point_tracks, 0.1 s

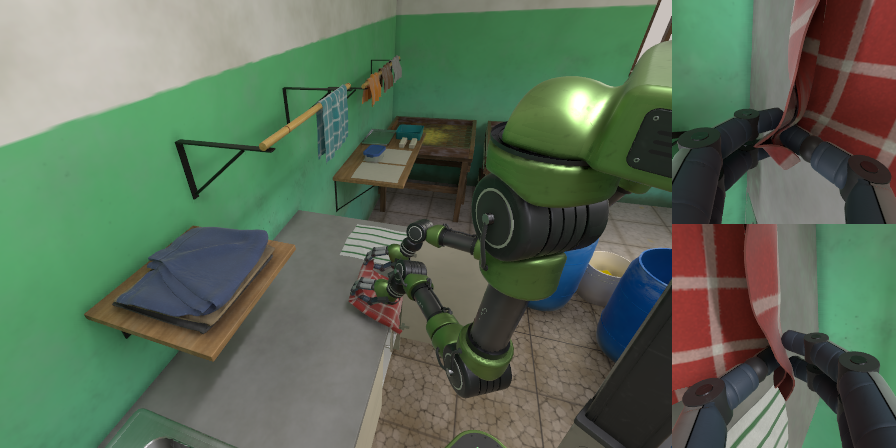R 123 143 1274, -87 28 41, -44 -81 -38, 0, tips 0 -8 147, 12 7 148, -12 8 148. L 68 230 1148, -79 14 60, 43 81 39, 0, tips 0 5 142, 12 -8 145, -12 -7 144. Base. Camera 1838, -5 -83 -56
0: (398.3, 253.6, 1.225)
1: (368.9, 263.4, 1.278)
2: (366.8, 259.2, 1.271)
3: (0.000, -0.008, 0.147)
4: (0.012, 0.007, 0.148)
5: (-0.012, 0.008, 0.148)
10: (386.6, 290.7, 1.077)
11: (356.4, 293.7, 1.152)
12: (354.0, 289.3, 1.144)
13: (0.000, 0.005, 0.142)
14: (0.012, -0.008, 0.145)
15: (-0.012, -0.007, 0.144)
base: (0.000, 0.000, 0.000)

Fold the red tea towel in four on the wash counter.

0: (395.4, 254.4, 1.232)
1: (366.5, 264.4, 1.285)
2: (364.3, 260.3, 1.277)
3: (0.000, 0.006, 0.140)
4: (0.012, -0.005, 0.143)
5: (-0.012, -0.004, 0.143)
10: (383.7, 291.3, 1.083)
11: (354.1, 294.5, 1.159)
12: (351.6, 290.2, 1.151)
13: (0.000, -0.008, 0.134)
14: (0.012, 0.004, 0.139)
15: (-0.012, 0.005, 0.139)
